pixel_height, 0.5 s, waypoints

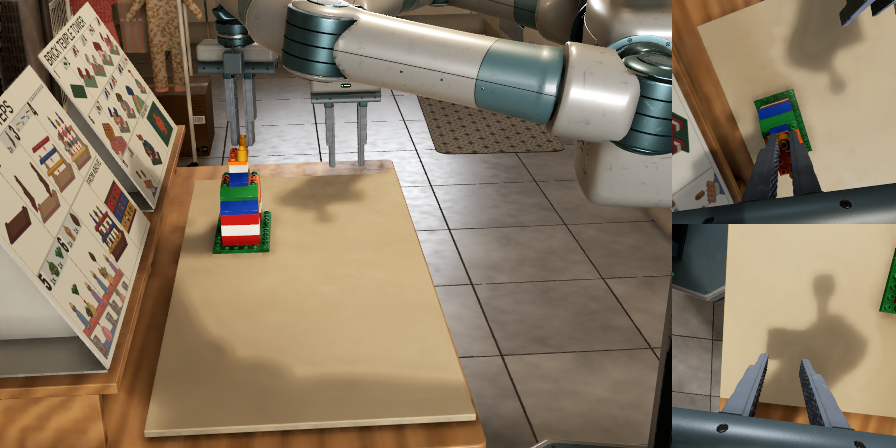R 9 628 1706, 0 100 0, -100 0 -4, 43. L -169 529 1553, 0 100 0, 99 0 -12, 14. Base. Camera 711, -1 41 91, 100 2 0

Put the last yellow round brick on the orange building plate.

R346158083499500500500 L242137182500499500486 B500501500
